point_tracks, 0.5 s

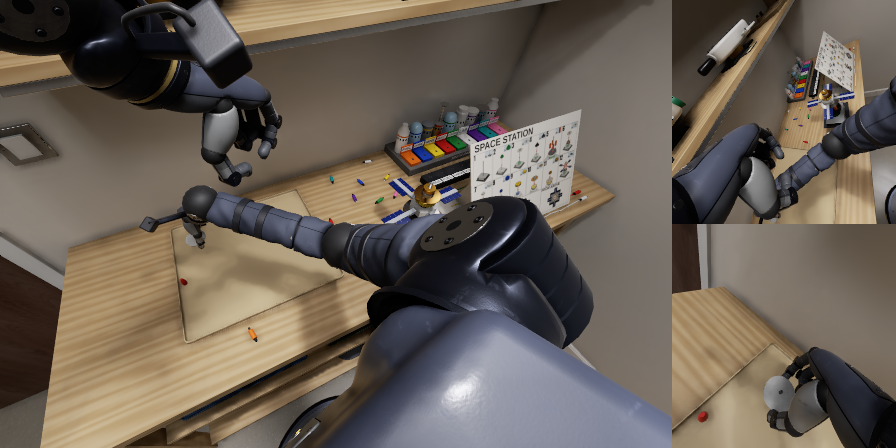R -381 34 755, -14 70 70, -63 -61 48, 29, tips 15 15 124, 15 75 125, 6 44 64, -10 41 57, -22 42 52. L -97 -68 334, 0 62 78, -42 71 -56, 10, tips 18 -29 106, 18 -65 108, 7 -43 74, -10 -40 66, -21 -40 59. Base. Head -51 51. Camera 695, 0 -63 -78
0: (184.0, 202.6, 0.671)
1: (198.5, 241.5, 0.743)
2: (191.5, 230.0, 0.767)
3: (0.015, 0.015, 0.124)
4: (0.015, 0.075, 0.125)
5: (0.006, 0.044, 0.064)
6: (-0.010, 0.041, 0.057)
7: (-0.022, 0.042, 0.052)
10: (221.8, 58.0, 0.240)
11: (246.5, 174.2, 0.325)
12: (261.3, 159.1, 0.343)
13: (0.018, -0.029, 0.106)
14: (0.018, -0.065, 0.108)
15: (0.007, -0.043, 0.074)
16: (-0.010, -0.040, 0.066)
17: (-0.021, -0.040, 0.059)
base: (0.000, 0.000, 0.000)
head: (-0.887, 0.894)

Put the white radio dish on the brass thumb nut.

0: (227.1, 185.7, 0.653)
1: (237.1, 225.8, 0.728)
2: (230.7, 218.3, 0.744)
3: (0.016, 0.027, 0.123)
4: (0.016, 0.064, 0.124)
5: (0.006, 0.045, 0.063)
6: (-0.011, 0.044, 0.055)
7: (-0.022, 0.042, 0.051)
10: (222.7, 57.9, 0.240)
11: (247.0, 174.1, 0.325)
12: (261.7, 159.0, 0.342)
15: (0.007, -0.044, 0.073)
16: (-0.010, -0.040, 0.065)
17: (-0.022, -0.040, 0.059)
